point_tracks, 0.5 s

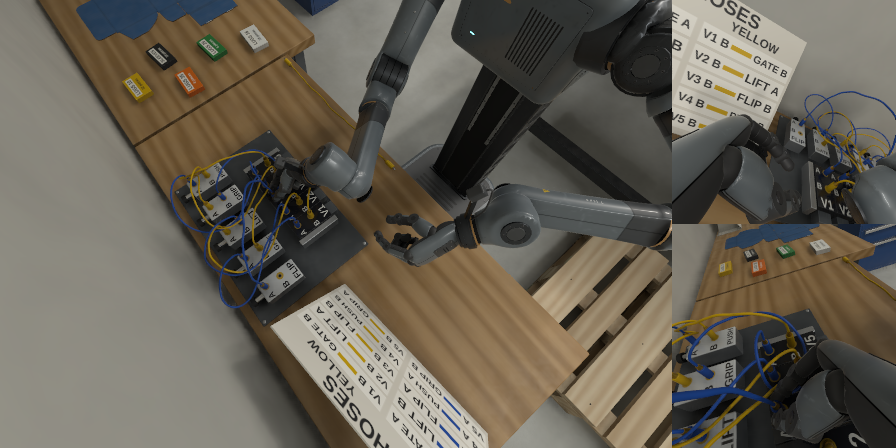R -149 -79 761, -57 60 56, -15 -75 65, 0, tips 13 33 124, 24 53 125, 6 45 64, -14 43 56. L 104 11 622, -67 -35 66, 51 -86 6, 11, tips 17 -27 124, 25 -65 125, 6 -44 75, -13 -40 67. Base. Camera 754, -5 -34 -94
0: (299.1, 156.1, 0.693)
1: (274.9, 193.8, 0.755)
2: (274.7, 188.3, 0.767)
3: (0.013, 0.033, 0.124)
4: (0.024, 0.053, 0.125)
5: (0.006, 0.045, 0.064)
6: (-0.014, 0.043, 0.056)
10: (438.9, 253.0, 0.544)
11: (390.1, 221.8, 0.623)
12: (382.5, 234.8, 0.621)
13: (0.017, -0.027, 0.124)
14: (0.025, -0.065, 0.125)
15: (0.006, -0.044, 0.075)
16: (-0.013, -0.040, 0.067)
base: (0.000, 0.000, 0.000)

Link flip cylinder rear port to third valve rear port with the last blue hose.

0: (299.0, 159.5, 0.707)
1: (275.7, 196.2, 0.769)
2: (275.5, 190.8, 0.782)
3: (0.019, 0.058, 0.115)
4: (0.022, 0.031, 0.114)
6: (-0.013, 0.042, 0.056)
10: (438.0, 253.5, 0.544)
11: (389.4, 222.2, 0.624)
12: (381.7, 235.3, 0.622)
13: (0.016, -0.027, 0.124)
15: (0.006, -0.044, 0.074)
